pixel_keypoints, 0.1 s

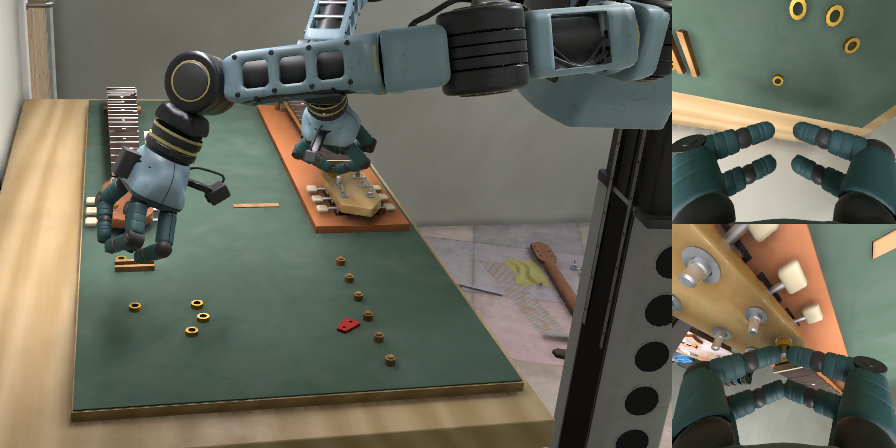R 3 -91 1488, 11 59 80, -95 -18 26, 4, tips 19 -10 110, 19 10 109, -19 6 107, -19 -6 107. L -249 39 1081, -47 87 16, 46 39 -80, 15, tips 19 15 110, 19 -16 110, -19 -15 109, -19 15 109. Base. Camera 574, 7 -91 -40

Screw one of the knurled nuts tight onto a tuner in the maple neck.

R478329510512419492505414498t500506496i500491494m500495497r500505497 L327410500t500500500i500499500m500500500r500500500 B500500500
